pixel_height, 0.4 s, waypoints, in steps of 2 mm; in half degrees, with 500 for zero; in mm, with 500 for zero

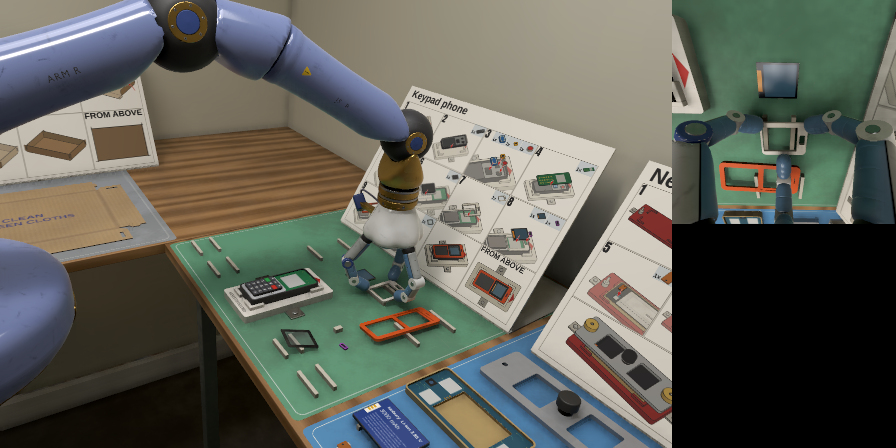R 112 463 729, 0 100 0, 100 0 6, 50, tips 0 -34 136, 29 16 135, -29 16 135. Camera 1293, 3 44 90, 100 -7 0

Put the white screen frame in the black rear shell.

R385281421500500500485t500502500i497498499m504498499
